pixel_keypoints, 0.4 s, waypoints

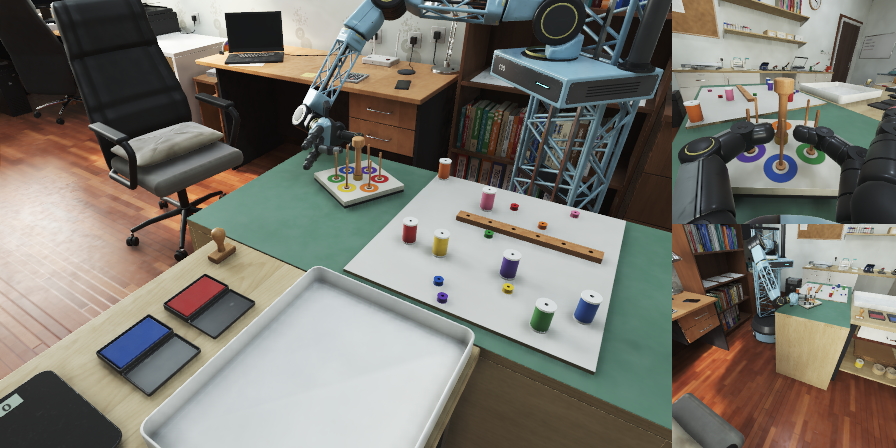R 31 -217 1255, 45 49 -75, -89 26 -37, 22, tips 0 -24 158, 30 124 157, 0 21 160, -30 123 158. Base. Camera 1390, -2 -83 -56

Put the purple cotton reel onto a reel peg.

R490327473516357489500362486t500500500i500501499m500501500r500501500 B500500501
